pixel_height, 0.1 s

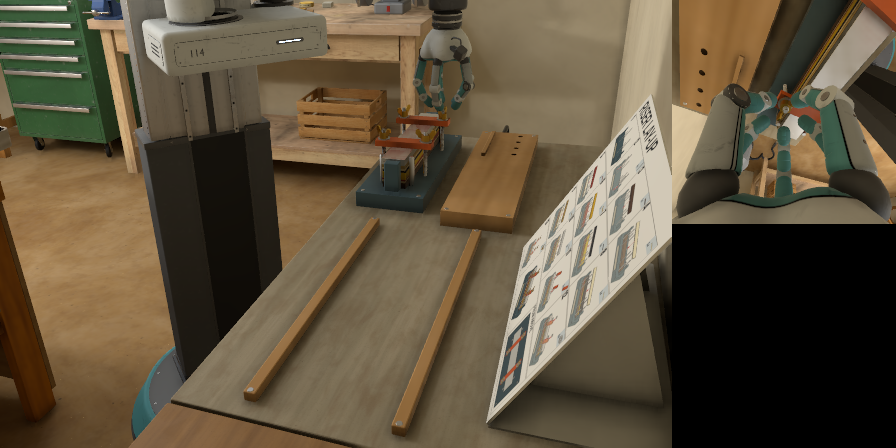R 209 381 1344, 0 100 0, -68 0 73, 38, tips 0 -27 146, 26 -8 146, 16 22 146, -16 22 146, -26 -8 146. Camera 491, -2 44 90, 100 5 0

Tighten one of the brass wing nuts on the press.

R444103104500470500497t500500500i500500500m500500500r500500500l500500500
